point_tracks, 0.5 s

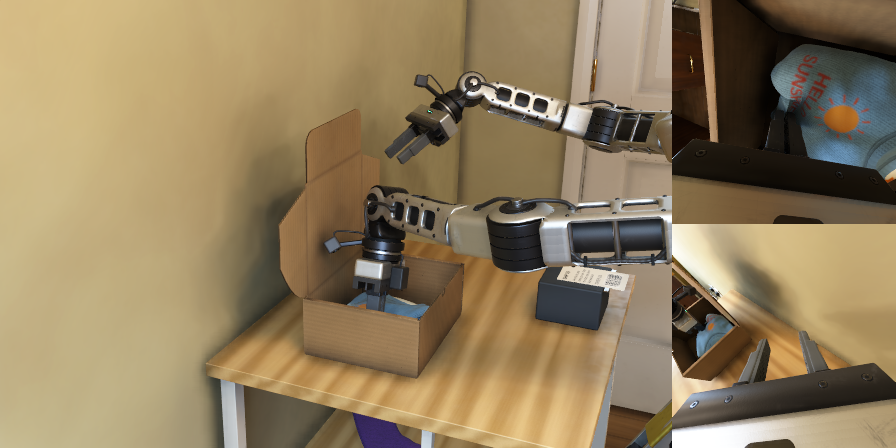R 126 -143 1653, -74 66 -13, -42 -30 85, 41. L 60 176 1319, -12 99 7, 40 -2 92, 3. Base. Camera 652, 0 -94 -34
0: (438.9, 115.6, 1.669)
1: (403.9, 156.6, 1.626)
2: (389.3, 149.8, 1.679)
10: (380.4, 258.2, 1.311)
11: (374.0, 329.8, 1.330)
12: (369.0, 331.7, 1.308)
base: (0.000, 0.000, 0.000)

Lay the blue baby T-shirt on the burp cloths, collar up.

0: (438.9, 115.5, 1.668)
1: (403.9, 156.5, 1.626)
2: (389.3, 149.7, 1.678)
10: (390.0, 252.5, 1.295)
11: (383.5, 325.1, 1.314)
12: (378.7, 326.9, 1.293)
